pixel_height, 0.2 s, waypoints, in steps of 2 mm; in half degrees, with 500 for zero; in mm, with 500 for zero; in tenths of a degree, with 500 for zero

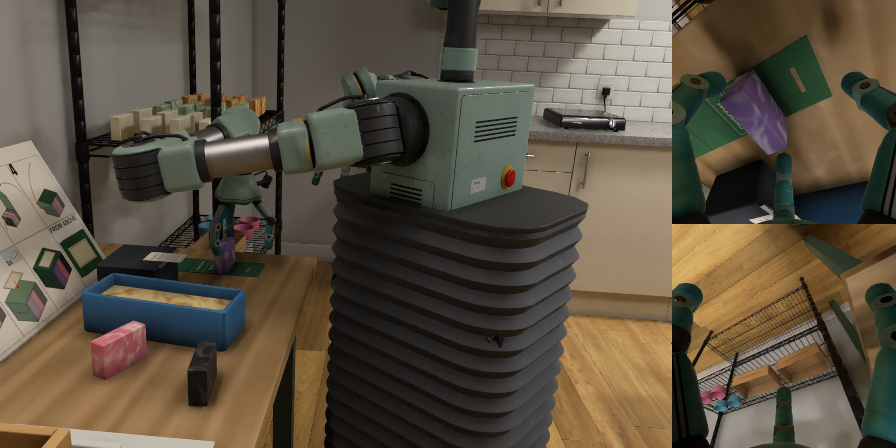R 32 337 1405, -10 99 1, -90 -9 -43, 142, tips 0 -82 147, 71 41 147, -71 41 147. L -188 415 1217, 0 100 0, 100 0 -7, 110, tips 0 63 147, 54 -32 147, -55 -31 146. Base. Camera 1258, 1 29 96, 100 -4 0

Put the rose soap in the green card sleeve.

R343188460t500500500i500500500m500500500 L238225439500500500499t500500500i499500500m500500500 B500500500
